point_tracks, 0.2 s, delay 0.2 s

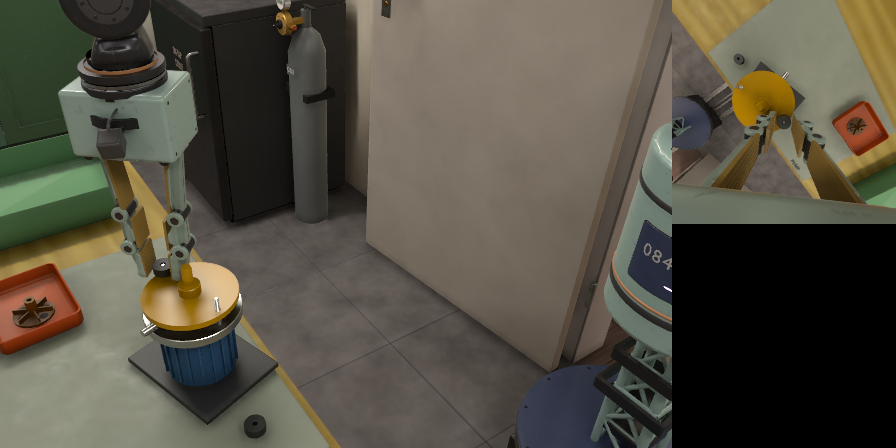R -226 43 805, 0 82 57, -99 -9 13, 32. Camera 671, 0 -82 -57
0: (144.1, 175.9, 0.737)
1: (179.7, 257.9, 0.802)
2: (141.4, 254.1, 0.808)

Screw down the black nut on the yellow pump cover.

0: (144.0, 175.4, 0.736)
1: (179.8, 249.4, 0.815)
2: (140.3, 261.9, 0.794)
